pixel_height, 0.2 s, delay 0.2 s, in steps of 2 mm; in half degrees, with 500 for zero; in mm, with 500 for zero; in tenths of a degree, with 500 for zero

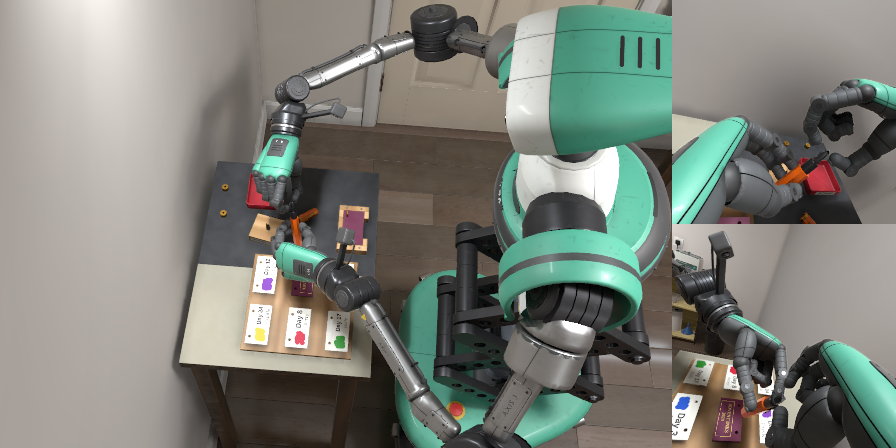R -47 1136 723, 14 87 -48, -39 -39 -83, 11, tips 17 28 107, 17 66 108, 6 43 74, -10 40 66, -21 39 60. L -38 1168 696, -5 46 88, 100 0 6, 10, tips 16 -32 126, 24 -58 126, 5 -56 126, -10 -43 57, -21 -39 54. Base. Camera 1988, 3 85 52, 100 -4 0

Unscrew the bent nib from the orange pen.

R290206426510567464499t500500500i500500500m500500500r500500500l500500500 L293228410500500500490t501476492i497511496m500511493r500501500l500499500 B500500500
